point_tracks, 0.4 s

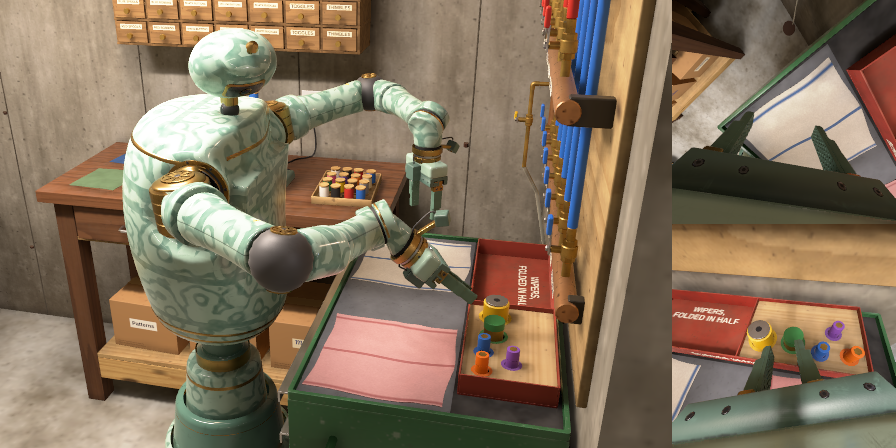R 236 124 1314, 78 58 22, 7 27 -96, 30. L 208 -40 1704, 0 91 42, 42 38 -82, 81. Base. Camera 771, -1 -91 -41
0: (415.1, 253.2, 1.288)
1: (461.9, 286.2, 1.338)
2: (468.5, 296.2, 1.290)
10: (425.8, 158.0, 1.653)
11: (434.8, 214.1, 1.662)
12: (412.3, 198.7, 1.745)
base: (0.000, 0.000, 0.000)

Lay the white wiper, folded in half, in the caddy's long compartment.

0: (413.3, 236.8, 1.322)
1: (445.9, 274.5, 1.390)
2: (459.3, 281.9, 1.341)
10: (425.7, 165.0, 1.662)
11: (438.0, 218.7, 1.680)
12: (409.0, 207.4, 1.742)
